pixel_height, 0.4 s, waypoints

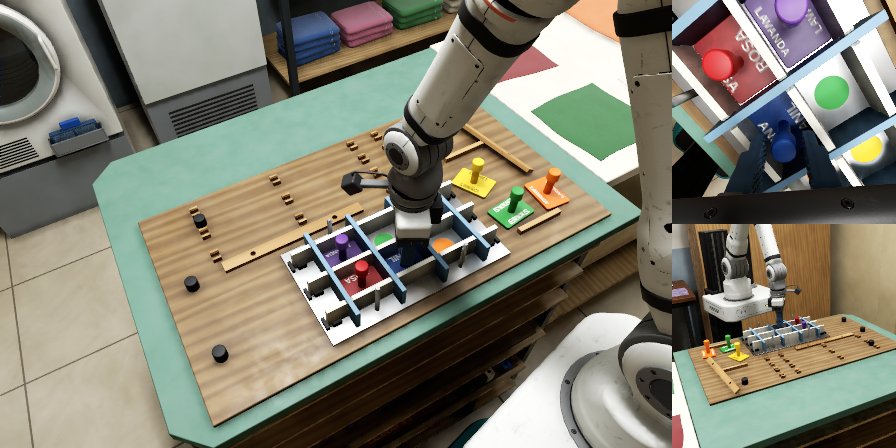R 83 646 485, 0 100 0, 2 0 100, 33. Base. Camera 719, -4 77 64, 100 5 0

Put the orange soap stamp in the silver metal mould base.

R410235097500501500502 B500500500
